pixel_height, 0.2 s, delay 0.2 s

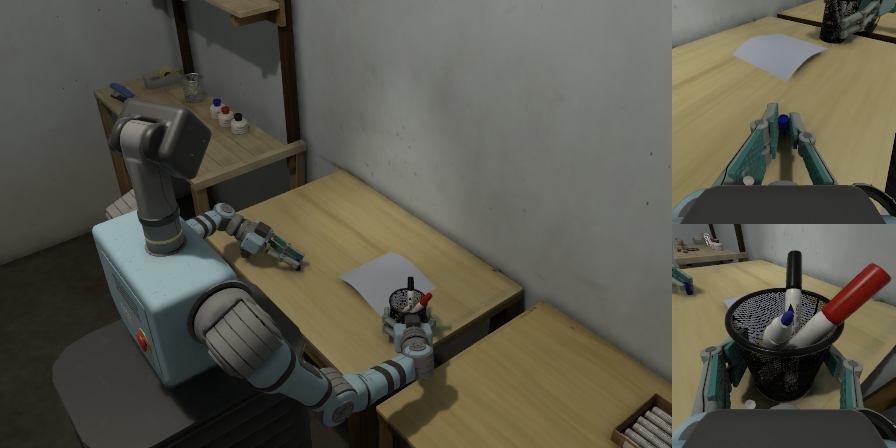R 140 1097 1154, -1 34 94, 100 0 1, 86. L -150 1106 1398, 84 48 -24, -28 0 -96, 14. Camera 1139, -2 58 82, 100 3 0

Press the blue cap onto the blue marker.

R407316041500500500492 L304254069502506503486
